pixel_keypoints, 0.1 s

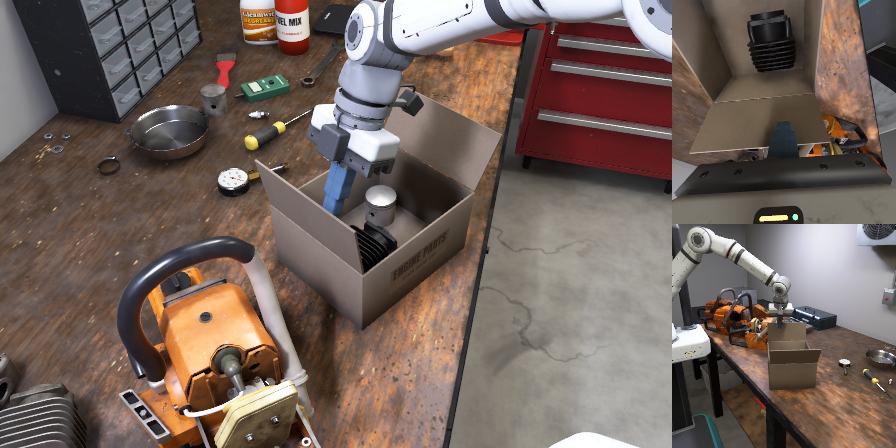R -4 -24 762, -25 84 47, 68 51 -53, 0. Camera 730, -2 -71 -70

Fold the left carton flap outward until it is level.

R500372485471491488483505485
